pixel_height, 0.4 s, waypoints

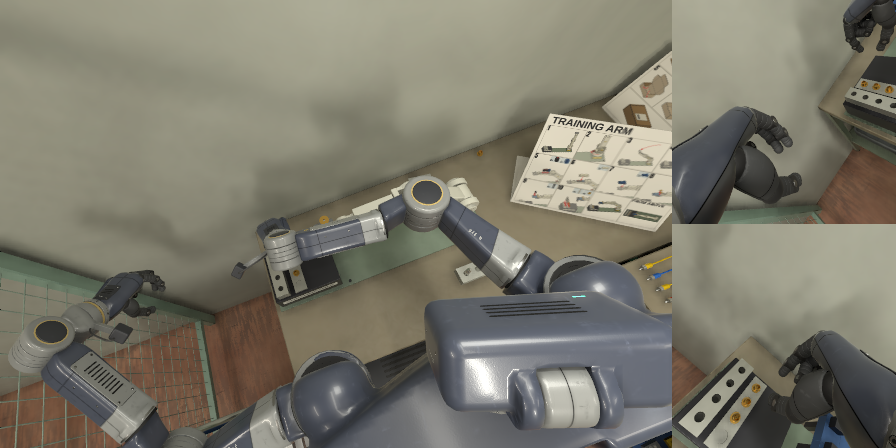R -265 807 293, -6 100 -3, -52 0 85, 12, tips 15 28 125, 16 67 126, 6 43 74, -10 40 66, -21 39 59. L -512 703 144, 0 100 0, -9 0 -100, 34, tips 15 -22 124, 24 -71 125, 6 -71 125, -10 -40 66, -21 -39 60. Base. Camera 1065, -12 91 40, 99 13 0

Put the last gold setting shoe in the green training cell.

R288225305495509508499t500500500i500500500m500500500r500500500l500500500 L153297363500500500501t500500500m500500500l500500500 B500500500
